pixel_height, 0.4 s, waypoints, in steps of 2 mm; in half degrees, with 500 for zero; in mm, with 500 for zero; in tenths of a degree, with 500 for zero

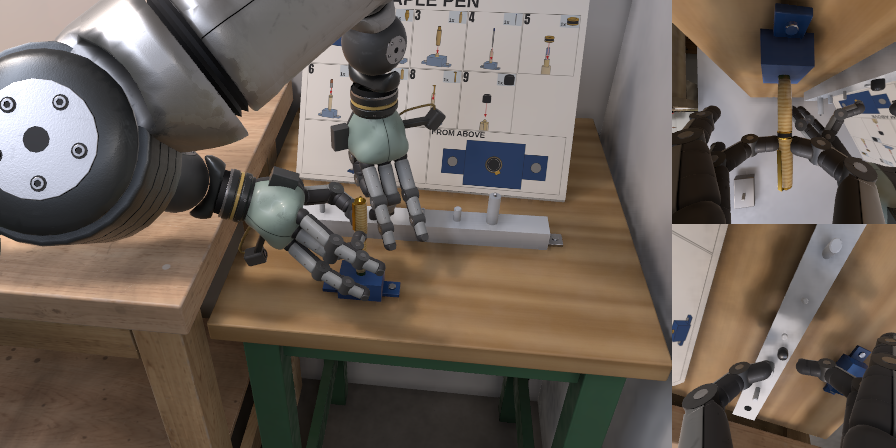R 33 530 734, 0 100 0, 36 0 -93, 25, tips 0 -22 129, 23 101 131, 0 20 131, -23 102 129. L 17 489 618, 93 37 0, 3 -9 100, 9, tips 0 15 129, 23 -77 145, 0 -12 131, -23 -77 145. Base. Camera 1405, -2 61 79, 100 4 0

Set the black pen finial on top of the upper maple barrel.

R373213428t500501500i500502498m500499500r500500501 L364231457499500499491t500485492i500499500m500529472r500499500 B499500500
